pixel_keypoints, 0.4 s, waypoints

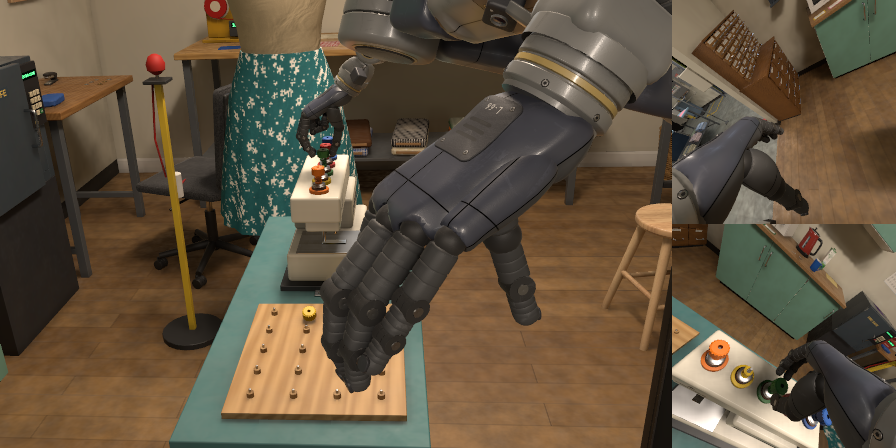R -30 -157 1417, 4 92 39, -100 1 9, 27, tips 15 25 124, 24 67 125, 7 67 125, -10 42 58, -22 40 53. L 60 60 392, 4 92 39, 95 -16 27, 96, tips 15 12 123, 21 -106 124, 4 -106 125, -13 -107 122, -28 -104 102. Base. Camera 661, -4 -92 -39

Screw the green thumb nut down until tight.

R488308490500392491481392490t500501500i500501500m500501501r500498506l500500504 L605352501 B500500500
